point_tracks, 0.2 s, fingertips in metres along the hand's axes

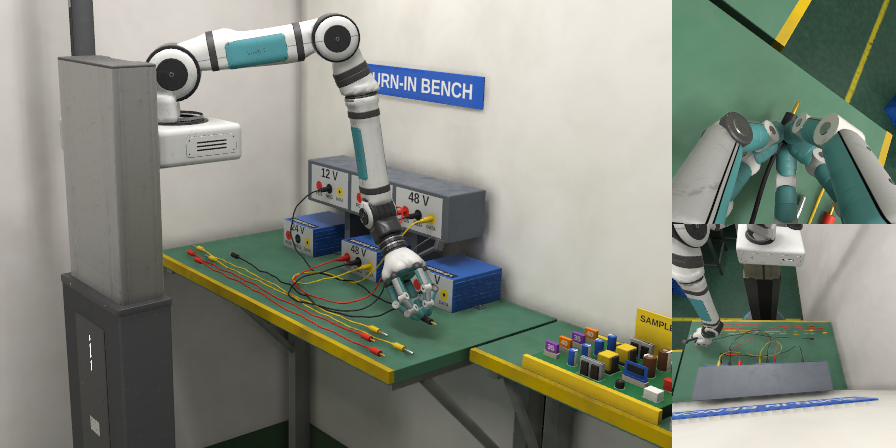R 190 194 2009, 37 88 -30, -91 28 -31, 7, tips 0 -12 145, 11 -4 145, 7 9 145, -6 12 146, -11 -6 146. Base. Camera 752, 1 -97 -25
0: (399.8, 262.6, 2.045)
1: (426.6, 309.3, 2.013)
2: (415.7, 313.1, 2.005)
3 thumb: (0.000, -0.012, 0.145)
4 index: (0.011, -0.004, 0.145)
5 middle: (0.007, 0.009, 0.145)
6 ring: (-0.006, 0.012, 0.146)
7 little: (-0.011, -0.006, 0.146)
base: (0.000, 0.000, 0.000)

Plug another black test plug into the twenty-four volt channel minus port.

0: (393.4, 250.1, 2.051)
1: (420.1, 296.4, 2.022)
2: (412.5, 299.3, 2.015)
3 thumb: (0.000, -0.009, 0.143)
4 index: (0.007, -0.002, 0.143)
5 middle: (0.004, 0.006, 0.143)
6 ring: (-0.003, 0.005, 0.142)
7 little: (-0.006, -0.002, 0.143)
